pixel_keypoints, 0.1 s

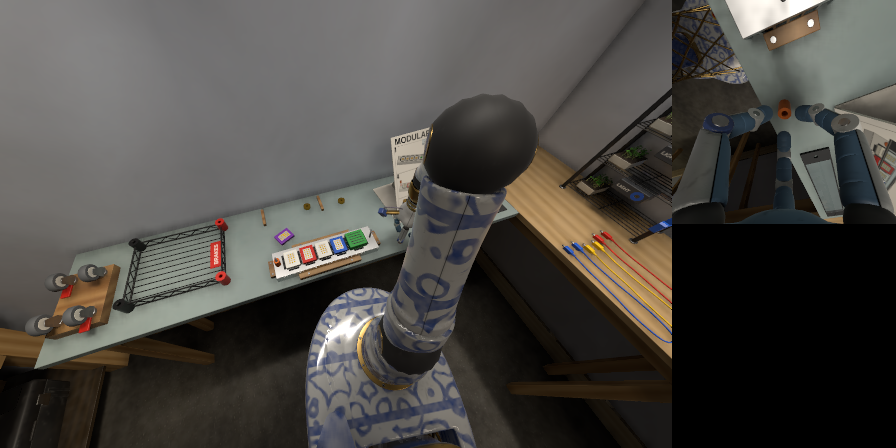R 225 34 743, 0 58 81, 52 -70 50, 31, tips 0 -23 146, 20 12 146, -20 12 146. Base. Camera 673, 0 -58 -81

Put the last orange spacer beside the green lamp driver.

R574485523563524523567512516t500504500i496498500m506496500 B500500500
